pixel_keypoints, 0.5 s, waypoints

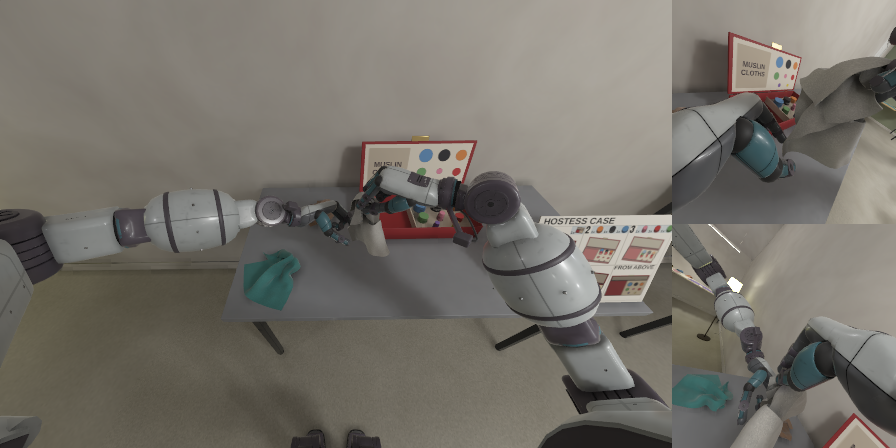R 73 -44 547, -53 32 79, -70 -68 -20, 0, tips 21 49 154, 26 68 156, 9 56 79. L 42 30 698, 73 66 17, -47 66 -59, 20, tips 22 -29 153, 23 -84 155, 8 -54 92. Base. Head 0 48. Camera 731, 0 -67 -74

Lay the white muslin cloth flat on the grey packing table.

R566438499t503529488i504470487m500500500 L484474500511518507514509495t500492500i502511500m500501500 B500500500 E500500
